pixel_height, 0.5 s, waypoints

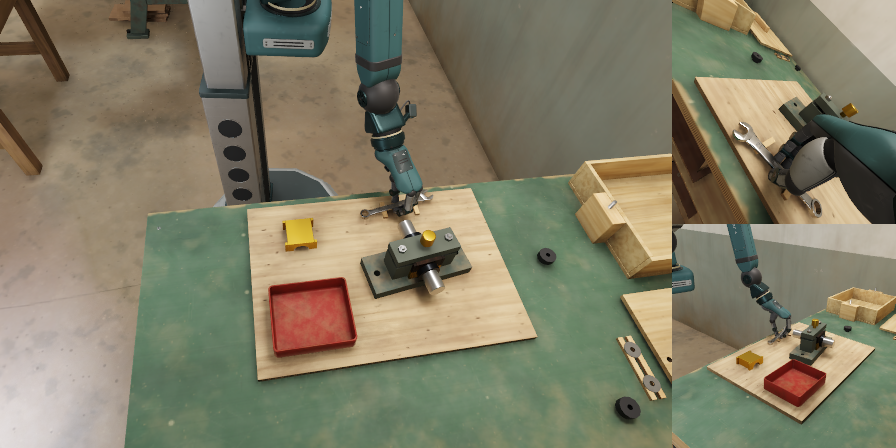R 180 698 546, 0 100 -1, 48 -1 -87, 8, tips 16 35 124, 20 58 125, 4 57 125. Base. Camera 725, 5 82 57, 100 -7 0

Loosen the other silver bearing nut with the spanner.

R398201033500500500492t502518494i500488496m500492496 B500500500
